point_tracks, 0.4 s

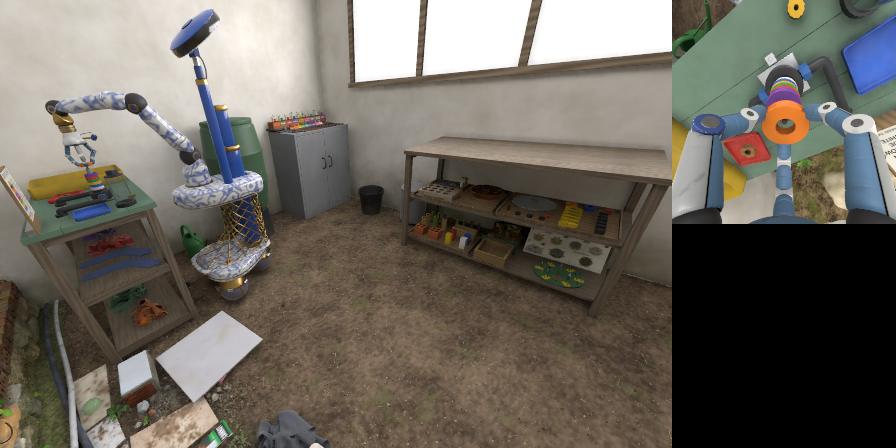R -1269 -309 1311, 7 88 46, -27 46 -84, 46, tips 0 -29 146, 28 17 146, -27 15 146. Base. Camera 1242, -7 -89 -46
0: (71.6, 137.4, 1.255)
1: (91.4, 160.3, 1.338)
2: (77.2, 163.7, 1.283)
3: (0.000, -0.029, 0.146)
4: (0.028, 0.017, 0.146)
5: (-0.027, 0.015, 0.146)
base: (0.000, 0.000, 0.000)

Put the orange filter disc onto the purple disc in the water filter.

0: (74.8, 143.9, 1.269)
1: (92.7, 166.5, 1.346)
2: (81.9, 169.4, 1.303)
3: (0.001, -0.009, 0.137)
4: (0.001, 0.001, 0.133)
5: (-0.001, 0.000, 0.133)
